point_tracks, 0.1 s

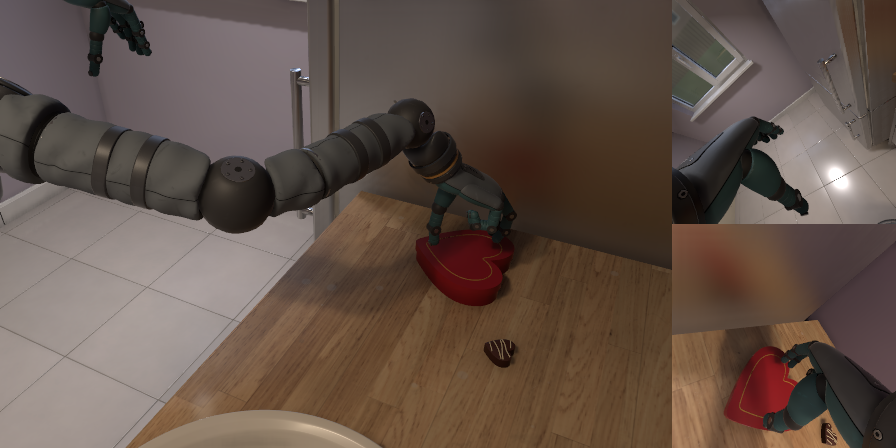R 194 15 892, 0 83 56, 99 -10 14, 80, tips 15 -1 124, 23 94 125, 6 94 126, -10 40 66, -21 39 60. L -363 -279 1003, 0 83 56, -45 50 -74, 96, tips 15 12 123, 21 -106 124, 4 -106 125, -13 -107 122, -28 -104 102. Camera 1492, 0 -83 -56
0: (475.0, 162.3, 0.825)
1: (432.5, 236.6, 0.885)
2: (496.2, 230.0, 0.899)
3: (0.015, -0.001, 0.124)
4: (0.023, 0.094, 0.125)
5: (0.006, 0.094, 0.126)
6: (-0.010, 0.040, 0.066)
7: (-0.021, 0.039, 0.060)
10: (103.8, -17.7, 0.936)
11: (93.3, 68.0, 0.960)
12: (143.0, 47.7, 1.046)
13: (0.015, 0.012, 0.123)
14: (0.021, -0.106, 0.124)
15: (0.004, -0.106, 0.125)
16: (-0.013, -0.107, 0.122)
17: (-0.028, -0.104, 0.102)

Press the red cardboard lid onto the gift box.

0: (461.9, 141.0, 0.800)
1: (418.7, 219.0, 0.860)
2: (485.0, 212.5, 0.874)
3: (0.015, -0.002, 0.124)
4: (0.023, 0.095, 0.125)
5: (0.006, 0.095, 0.125)
10: (103.5, -17.7, 0.936)
11: (92.9, 68.0, 0.961)
12: (142.6, 47.7, 1.046)
